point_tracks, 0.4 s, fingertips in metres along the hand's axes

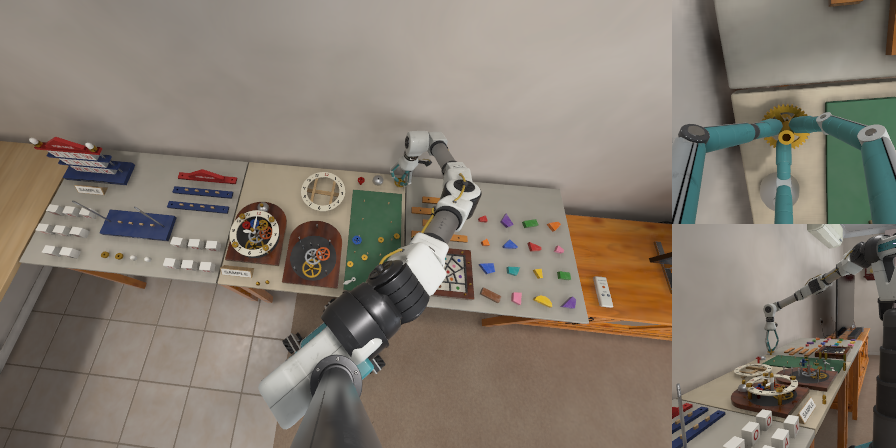R 306 -205 1362, 1 36 93, -65 71 -27, 9, tips 0 -8 199, 10 6 199, -11 6 199. Base. Head -39 67. Camera 1228, 0 -38 -92
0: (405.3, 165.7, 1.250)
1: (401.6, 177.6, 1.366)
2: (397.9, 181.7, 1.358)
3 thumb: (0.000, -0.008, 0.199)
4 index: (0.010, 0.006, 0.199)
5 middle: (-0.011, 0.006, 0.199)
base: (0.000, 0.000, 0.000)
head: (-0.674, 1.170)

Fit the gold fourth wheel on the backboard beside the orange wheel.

0: (392.6, 172.9, 1.198)
1: (389.0, 185.0, 1.313)
2: (386.8, 188.3, 1.307)
3 thumb: (0.000, 0.003, 0.195)
4 index: (-0.005, -0.002, 0.192)
5 middle: (0.006, -0.003, 0.192)
